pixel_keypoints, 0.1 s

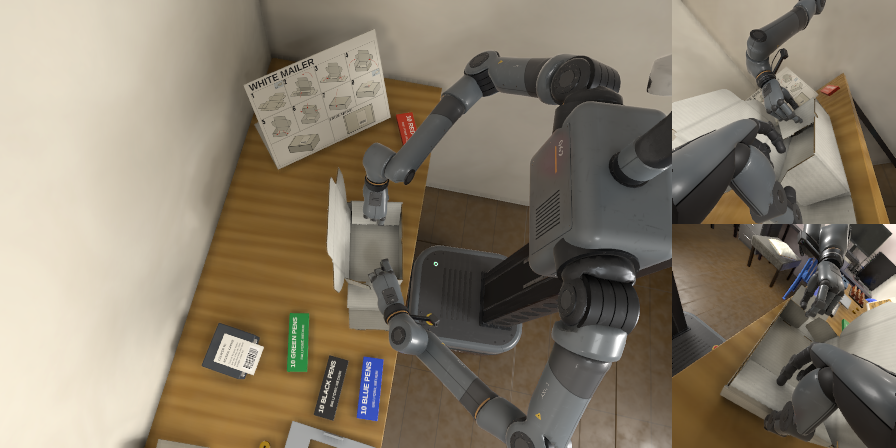R 124 -38 1328, 3 12 99, -11 99 -11, 26, tips 18 14 124, 26 69 124, 6 45 64, -14 43 57. L 132 156 1260, -14 -9 99, 29 95 12, 29, tips 17 -15 109, 27 -78 110, 6 -44 75, -13 -41 70. Base. Camera 1309, -1 -33 -94

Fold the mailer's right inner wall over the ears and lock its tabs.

R543474504540473503540489505t503543485i497467486m500500500r500500500 L559597478551596481544567479t500501500i500499500m500500500r500500498 B500500500
